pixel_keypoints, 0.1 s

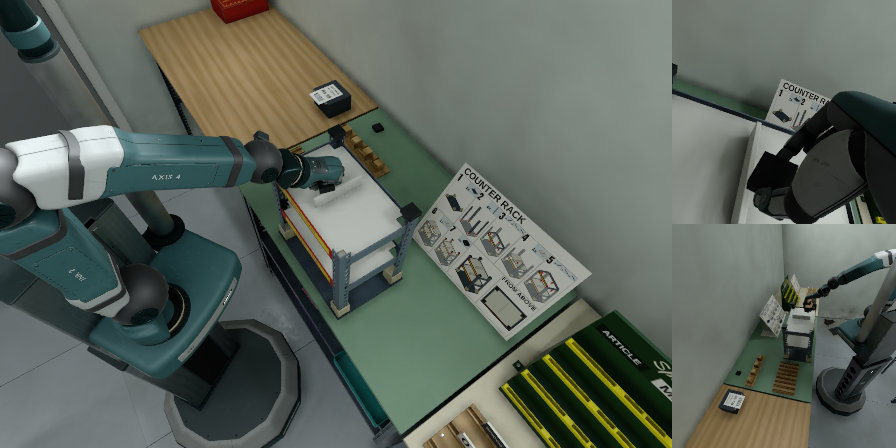R -24 -92 872, 1 29 96, 96 -27 7, 18, tips 15 24 124, 14 69 125, 7 45 63. Base. Camera 1908, 0 -54 -84

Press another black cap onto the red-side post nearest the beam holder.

R463376531462414528471409528t501517496i503483496m500500500 B500500500
